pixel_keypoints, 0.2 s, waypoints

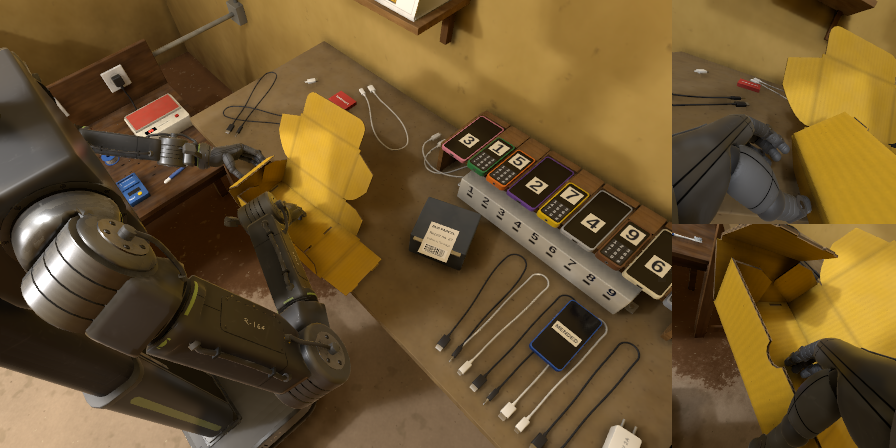R -120 20 951, 4 63 77, 23 -76 61, 81, tips 13 -6 103, 18 89 104, 3 90 105, -10 90 102, -23 88 86. L -203 -133 1025, 76 65 7, -57 72 -40, 48, tips 13 -9 104, 18 -70 105, 4 -69 105, -11 -69 103, -23 -72 92. Base. Camera 1668, -9 -54 -84

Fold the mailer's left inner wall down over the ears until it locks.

R442463517442540511454496511t500501500i500500500m504497503r500500500l500500500 L383373501409435500429405503t500500500i500500500r500500500
